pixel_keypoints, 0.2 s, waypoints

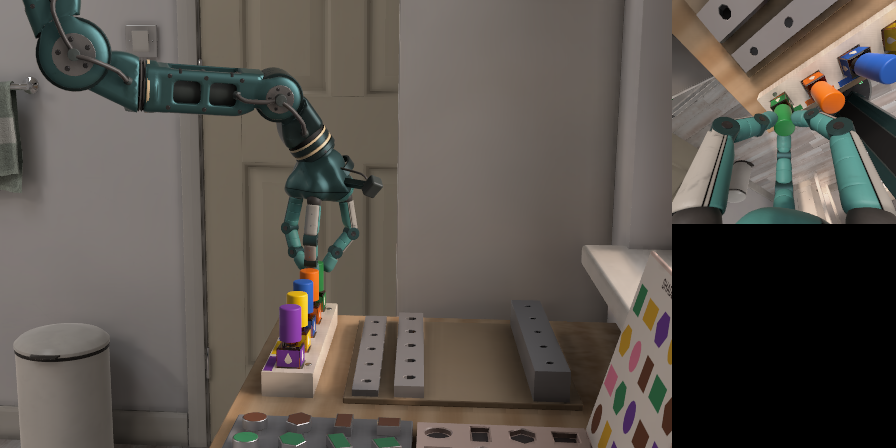R -29 54 1415, -6 98 17, -93 1 -37, 20, tips 0 -17 152, 16 9 152, -16 9 152. Base. Camera 422, 0 -98 -19

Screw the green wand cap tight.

R483428500487554498469555501t500499500i500500501m499500500
